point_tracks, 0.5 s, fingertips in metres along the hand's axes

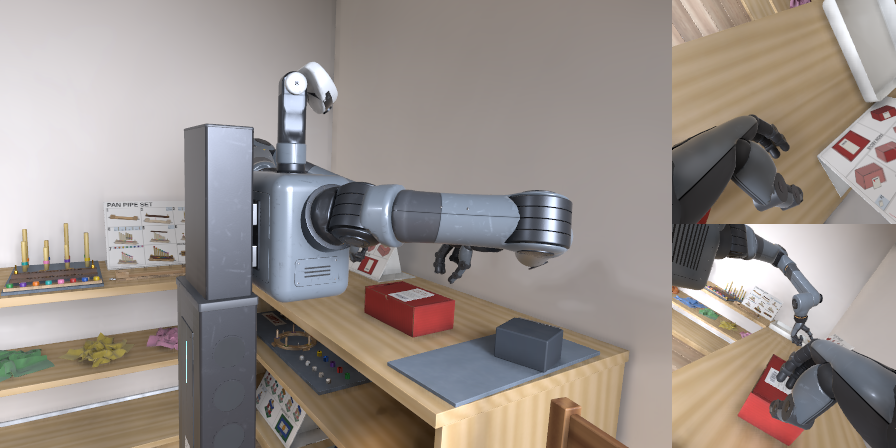R 281 125 1150, -36 88 32, -48 -46 75, 26, tips 17 25 123, 25 68 125, 6 68 125, -13 40 67. L 102 81 1586, 59 30 75, 56 -82 -12, 52, tips 17 -12 124, 27 -81 125, 6 -81 125, -13 -40 67. Base. Camera 1216, 3 -99 -13
0: (466.7, 230.8, 1.112)
1: (451.6, 277.0, 1.133)
2: (439.6, 267.1, 1.167)
3 thumb: (0.017, 0.025, 0.123)
4 index: (0.025, 0.068, 0.125)
5 middle: (0.006, 0.068, 0.125)
6 ring: (-0.013, 0.040, 0.067)
10: (344.2, 236.7, 1.496)
11: (369.8, 237.7, 1.582)
12: (358.1, 254.5, 1.590)
13 thumb: (0.017, -0.012, 0.124)
14 index: (0.027, -0.081, 0.125)
15 middle: (0.006, -0.081, 0.125)
16 ring: (-0.013, -0.040, 0.067)
base: (0.000, 0.000, 0.000)

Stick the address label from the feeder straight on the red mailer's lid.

0: (471.3, 227.6, 1.077)
1: (457.6, 276.8, 1.093)
2: (441.3, 263.6, 1.138)
3 thumb: (0.017, 0.020, 0.123)
4 index: (0.026, 0.074, 0.125)
5 middle: (0.006, 0.074, 0.125)
10: (330.8, 228.8, 1.579)
11: (364.6, 230.5, 1.620)
12: (351.8, 249.6, 1.648)
13 thumb: (0.017, -0.005, 0.124)
14 index: (0.027, -0.088, 0.125)
15 middle: (0.006, -0.088, 0.125)
16 ring: (-0.013, -0.040, 0.066)
